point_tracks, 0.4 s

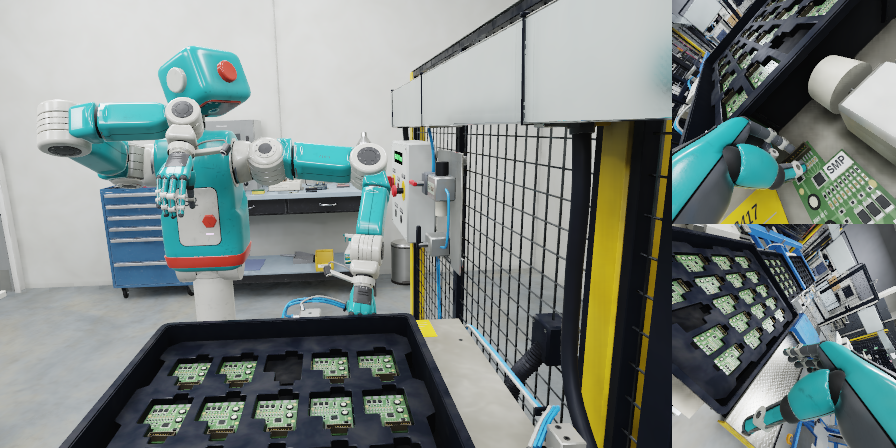R -247 -26 749, 3 98 21, 2 21 -98, 63, tips 10 -8 81, 14 69 82, 3 70 83, -8 70 80, -19 69 68. L 27 205 852, -18 94 28, -1 -29 96, 5, tips 10 -19 83, 11 -39 83, 4 -29 50, -7 -26 43, -14 -25 39. Camera 389, -3 -98 -21
0: (176.8, 132.8, 0.724)
1: (191.7, 203.1, 0.790)
2: (176.4, 212.0, 0.708)
3: (0.010, -0.008, 0.081)
4: (0.014, 0.069, 0.082)
5: (0.003, 0.070, 0.083)
6: (-0.008, 0.070, 0.080)
7: (-0.019, 0.069, 0.068)
10: (361.8, 274.4, 0.818)
11: (349.1, 329.6, 0.864)
12: (349.7, 336.5, 0.840)
13: (0.010, -0.019, 0.083)
14: (0.011, -0.039, 0.083)
15: (0.004, -0.029, 0.050)
16: (-0.007, -0.026, 0.043)
17: (-0.014, -0.025, 0.039)

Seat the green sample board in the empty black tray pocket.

0: (176.7, 132.9, 0.723)
1: (191.7, 203.3, 0.789)
2: (176.3, 212.3, 0.707)
10: (366.3, 269.0, 0.816)
11: (353.3, 325.4, 0.859)
12: (353.9, 330.8, 0.839)
13: (0.010, -0.030, 0.081)
14: (0.011, -0.034, 0.081)
15: (0.004, -0.029, 0.048)
